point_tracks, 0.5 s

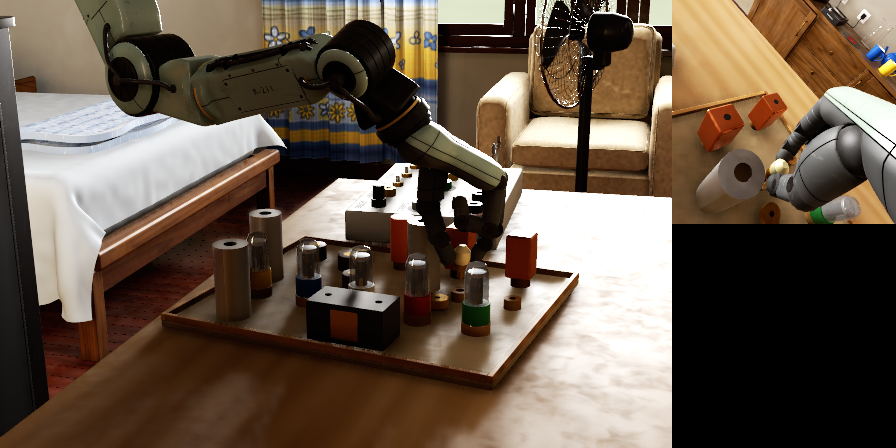R 149 32 1171, 2 96 28, 100 -3 2, 4, tips 19 40 148, 21 74 150, 8 52 83, -13 49 74. Camera 433, -2 -96 -28
0: (462.3, 150.5, 1.137)
1: (450.7, 250.1, 1.170)
2: (470.8, 249.5, 1.171)
3: (0.019, 0.040, 0.148)
4: (0.021, 0.074, 0.150)
5: (0.008, 0.052, 0.083)
6: (-0.013, 0.049, 0.074)

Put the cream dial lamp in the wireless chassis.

0: (452.4, 63.2, 1.150)
1: (442.7, 164.2, 1.183)
2: (459.4, 163.7, 1.184)
3: (0.021, 0.053, 0.145)
4: (0.023, 0.063, 0.146)
5: (0.008, 0.052, 0.077)
6: (-0.013, 0.050, 0.069)
